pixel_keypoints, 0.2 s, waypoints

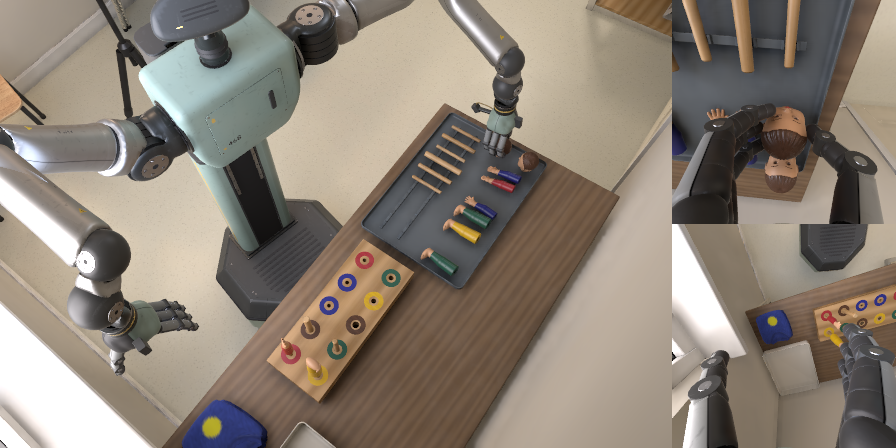R -338 218 1022, 6 43 90, 76 -60 24, 126, tips 0 -75 145, 23 74 147, 0 74 147, -23 74 147. L 489 -236 1643, 16 56 81, 62 -70 36, 48, tips 0 34 145, 23 -18 147, 0 -32 146, -23 -26 147. Base. Camera 1454, -6 -44 -90

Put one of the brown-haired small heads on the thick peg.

R292648500i500500500m500500500r500500500 L667334494667369493658386496t500485497i500508498m500506499r500510498 B500500500
